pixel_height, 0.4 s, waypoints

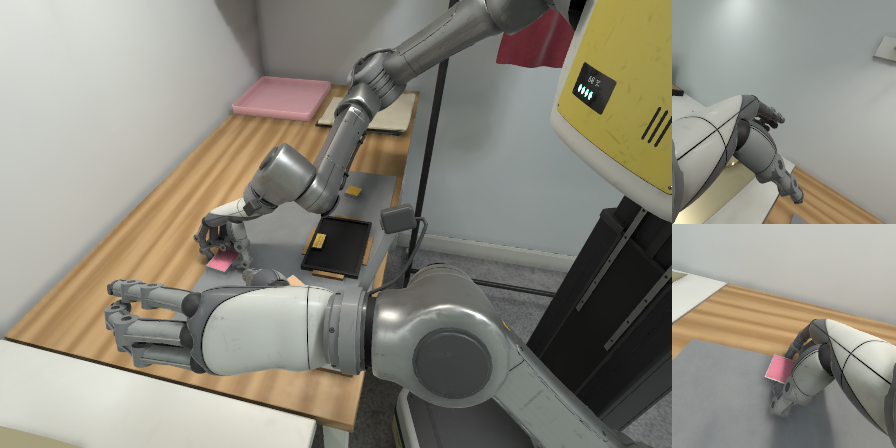R -225 539 504, -15 93 -33, -91 0 41, 27, tips 15 21 122, 17 81 123, 6 47 80, -11 44 71. L -137 277 233, -66 39 64, 75 34 57, 104, tips 9 10 133, 25 -112 135, 7 -113 135, -11 -113 131. Base. Camera 555, -1 66 75, 100 1 0

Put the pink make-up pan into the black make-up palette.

R222259023500501500500t500500501i500500500m500500500r500500500 L193282278
